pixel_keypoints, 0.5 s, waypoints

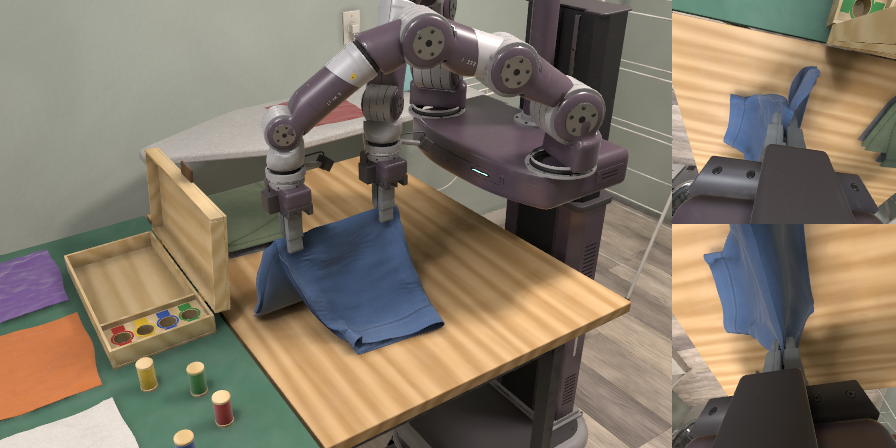R 93 -21 1344, 4 88 47, -50 -39 77, 8. L -79 34 1259, 5 87 48, -50 -40 77, 8. Base. Camera 1615, -4 -88 -48

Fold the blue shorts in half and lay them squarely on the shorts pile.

R551383498554472500548466497 L455423499457508497463515501
